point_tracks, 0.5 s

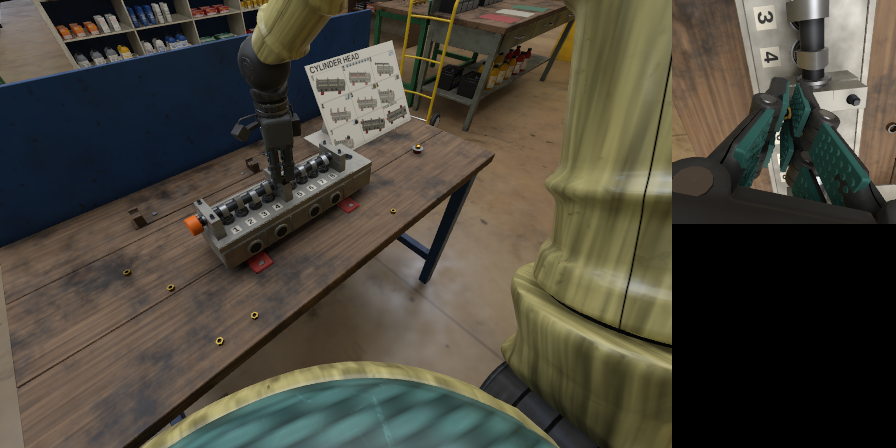R -123 -116 651, -1 68 73, -34 -69 64, 6. Base. Camera 571, 0 -69 -73
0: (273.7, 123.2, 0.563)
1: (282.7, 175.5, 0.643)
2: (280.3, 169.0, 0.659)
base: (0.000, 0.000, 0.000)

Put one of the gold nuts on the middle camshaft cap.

0: (274.1, 123.0, 0.563)
1: (282.2, 178.3, 0.636)
2: (281.6, 166.1, 0.667)
